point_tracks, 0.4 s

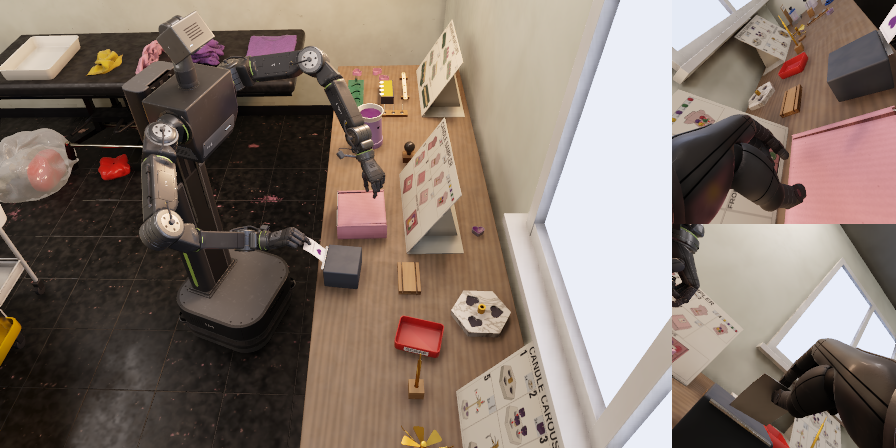R -91 64 1628, 87 43 23, 46 -57 -68, 0, tips 13 36 103, 14 45 105, 5 38 53, -8 35 48, -18 34 43. L 121 -108 1784, 5 75 66, -49 -55 67, 20, tips 13 -16 104, 13 -61 105, 5 -37 62, -8 -33 55, -18 -33 50. Base. Camera 1316, -4 -71 -70
0: (272.0, 227.0, 1.600)
1: (305.0, 244.9, 1.635)
2: (307.6, 241.4, 1.621)
3: (0.013, 0.036, 0.103)
4: (0.014, 0.045, 0.105)
5: (0.005, 0.038, 0.053)
6: (-0.008, 0.035, 0.048)
7: (-0.018, 0.034, 0.043)
10: (369.8, 162.9, 1.705)
11: (367.0, 188.7, 1.797)
12: (373.2, 194.7, 1.770)
13: (0.013, -0.016, 0.104)
14: (0.013, -0.061, 0.105)
15: (0.005, -0.037, 0.062)
16: (-0.008, -0.033, 0.055)
17: (-0.018, -0.033, 0.050)
base: (0.000, 0.000, 0.000)

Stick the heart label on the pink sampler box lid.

0: (279.4, 206.3, 1.609)
1: (312.4, 223.6, 1.645)
2: (315.1, 220.0, 1.632)
3: (0.014, 0.044, 0.100)
4: (0.016, 0.034, 0.100)
7: (-0.018, 0.035, 0.042)
10: (368.9, 163.5, 1.696)
11: (366.4, 188.4, 1.791)
12: (371.4, 193.7, 1.770)
13: (0.013, -0.021, 0.104)
14: (0.013, -0.054, 0.105)
base: (0.000, 0.000, -0.001)
